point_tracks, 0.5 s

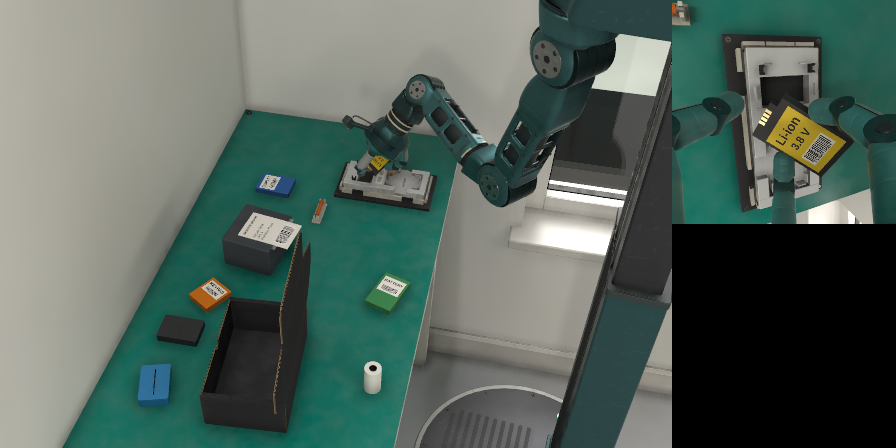R 88 -143 1970, -20 37 91, 70 -59 40, 54, tips 0 -43 153, 26 15 154, -29 16 154. Base. Camera 1340, 0 -73 -68
0: (387.5, 134.8, 1.861)
1: (362.9, 168.8, 1.955)
2: (385.2, 150.2, 1.985)
3: (0.000, -0.043, 0.153)
4: (0.026, 0.015, 0.154)
5: (-0.029, 0.016, 0.154)
base: (0.000, 0.000, 0.000)

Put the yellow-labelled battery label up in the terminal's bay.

0: (399.8, 125.3, 1.891)
1: (374.5, 159.9, 1.981)
2: (399.5, 160.7, 1.993)
4: (0.010, 0.005, 0.147)
5: (-0.011, 0.006, 0.148)
